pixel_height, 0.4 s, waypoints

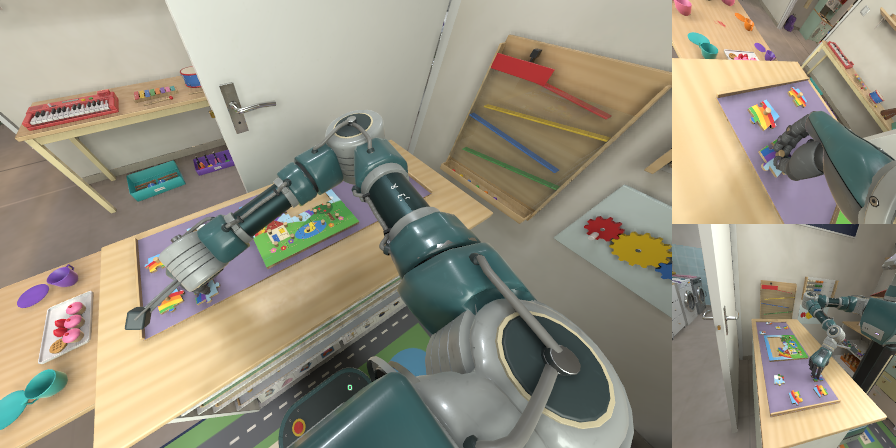R -313 504 208, 2 100 -1, -88 2 48, 5, tips 15 36 125, 24 55 126, 6 57 125, -10 40 66, -22 39 59. Base. Camera 535, 0 78 62, 100 0 0

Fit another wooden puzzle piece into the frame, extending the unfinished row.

R198284046500500500495t501509499i499498499m499496499r500501496l501501496 B500500500
